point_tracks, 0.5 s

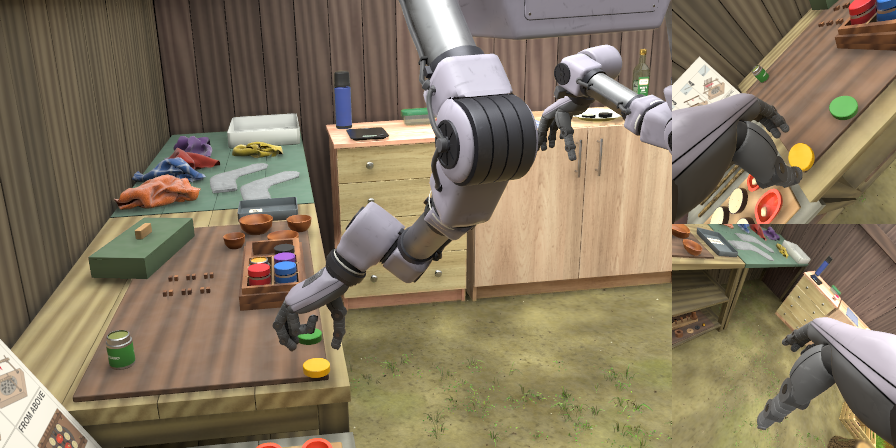R 497 -166 1567, 5 95 31, -32 -28 90, 96, tips 15 -12 123, 26 105 124, 5 106 125, -16 106 122, -40 102 103. L -36 191 1134, 5 95 31, 98 1 -18, 55, tips 15 -12 124, 24 -82 125, 5 -82 125, -11 -40 66, -27 -38 59. Base. Camera 600, -5 -95 -31
0: (557.5, 96.0, 1.529)
1: (571.0, 154.3, 1.515)
2: (539.8, 144.7, 1.619)
3: (0.015, -0.012, 0.123)
4: (0.026, 0.105, 0.124)
5: (0.005, 0.106, 0.125)
6: (-0.016, 0.106, 0.122)
7: (-0.040, 0.102, 0.103)
10: (308.7, 271.6, 1.097)
11: (335.7, 340.5, 1.127)
12: (290.9, 338.6, 1.141)
13: (0.015, -0.012, 0.124)
14: (0.024, -0.082, 0.125)
15: (0.005, -0.082, 0.125)
16: (-0.011, -0.040, 0.066)
17: (-0.027, -0.038, 0.059)
base: (0.000, 0.000, 0.000)

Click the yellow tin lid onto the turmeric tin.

10: (310.4, 288.9, 1.108)
11: (337.3, 356.7, 1.138)
12: (292.8, 355.0, 1.151)
13: (0.015, -0.011, 0.124)
